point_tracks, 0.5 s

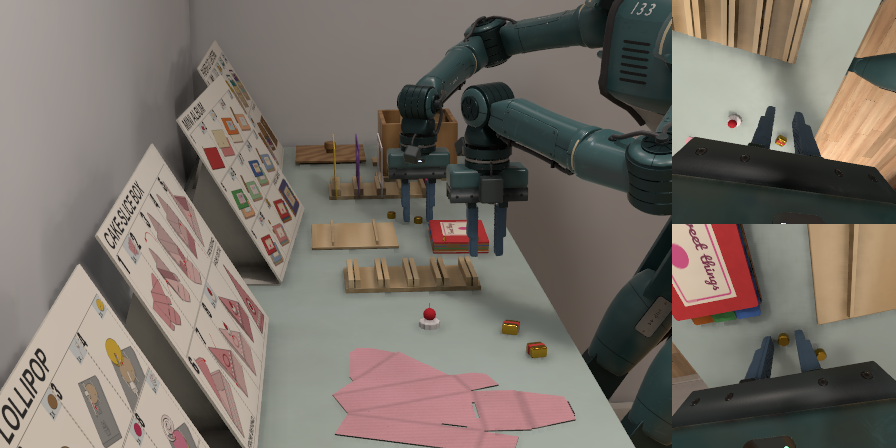R 151 -18 2061, 2 96 29, -100 2 -2, 31. L 218 33 1632, 2 96 28, 100 -3 3, 25. Base. Camera 597, -2 -96 -29
0: (417.3, 149.7, 2.027)
1: (430.7, 213.0, 2.062)
2: (403.2, 213.7, 2.061)
10: (486.0, 165.6, 1.599)
11: (500.4, 245.3, 1.633)
12: (469.3, 246.3, 1.631)
base: (0.000, 0.000, 0.000)

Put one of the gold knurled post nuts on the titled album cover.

0: (417.5, 153.0, 2.030)
1: (425.3, 216.5, 2.064)
2: (409.2, 216.9, 2.063)
10: (486.1, 165.5, 1.599)
11: (500.4, 245.2, 1.633)
12: (469.4, 246.3, 1.631)
